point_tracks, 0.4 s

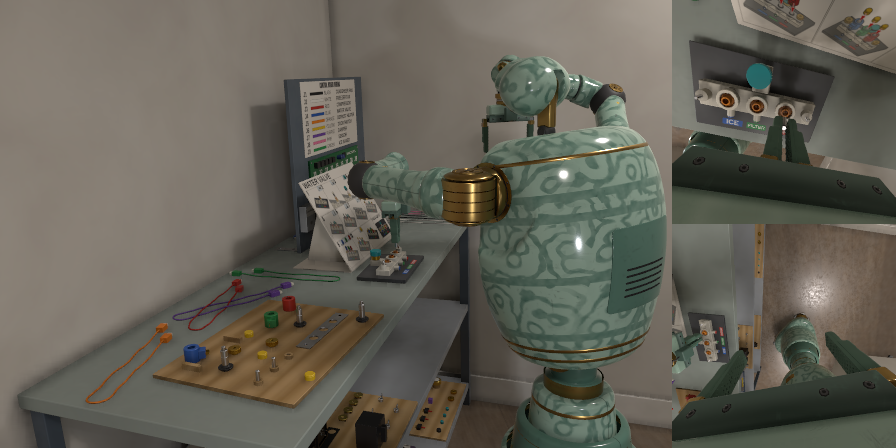R 489 -219 1664, 6 97 23, 100 -5 -6, 110. L 176 41 1723, 7 97 24, 36 -25 90, 7. Base. Camera 537, -6 -97 -23
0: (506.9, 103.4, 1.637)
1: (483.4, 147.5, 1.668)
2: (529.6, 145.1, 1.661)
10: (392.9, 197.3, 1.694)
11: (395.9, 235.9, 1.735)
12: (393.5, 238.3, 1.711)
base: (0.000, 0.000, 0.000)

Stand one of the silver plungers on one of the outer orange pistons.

0: (506.8, 103.4, 1.636)
1: (483.4, 147.5, 1.668)
2: (529.6, 145.0, 1.660)
10: (392.9, 199.9, 1.696)
11: (395.5, 238.6, 1.735)
12: (393.8, 240.5, 1.717)
